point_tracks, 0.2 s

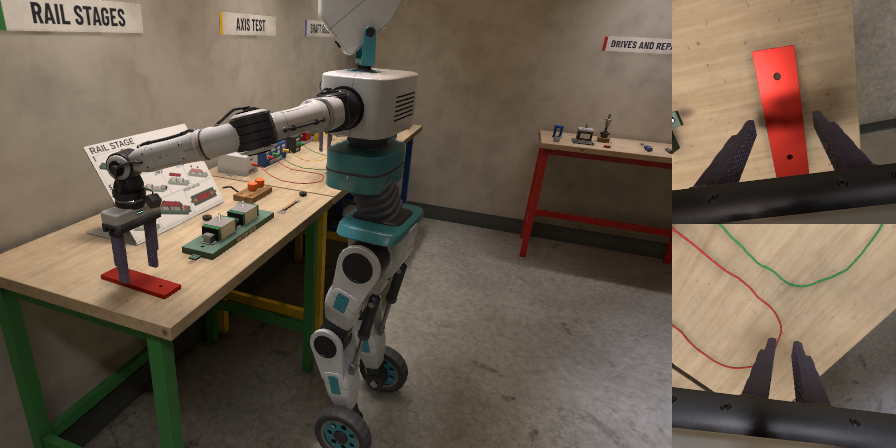R -48 -324 1995, -5 92 38, 97 -4 22, 22. L -470 109 1114, -5 92 38, -40 33 -85, 79. Base. Camera 588, 5 -92 -38
0: (324.9, 119.1, 1.949)
1: (319.0, 147.4, 1.990)
2: (328.7, 147.3, 1.999)
10: (132.3, 222.2, 1.068)
11: (121.9, 277.4, 1.072)
12: (153.5, 260.2, 1.156)
base: (0.000, 0.000, 0.000)

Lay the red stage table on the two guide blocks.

0: (325.0, 119.1, 1.949)
1: (319.1, 147.4, 1.990)
2: (328.8, 147.3, 1.999)
10: (132.6, 226.9, 1.073)
11: (122.2, 281.9, 1.077)
12: (153.7, 264.4, 1.161)
